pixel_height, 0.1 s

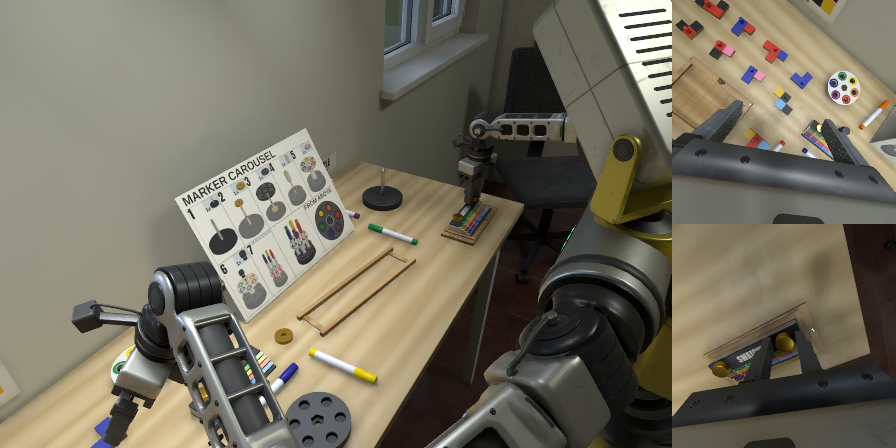R 365 681 1136, 0 100 0, 75 0 67, 32. L -271 510 380, -50 87 6, 12 0 99, 110. Base. Camera 732, -2 56 83, 100 3 0

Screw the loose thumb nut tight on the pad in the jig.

R472195051500446500500 L137392222
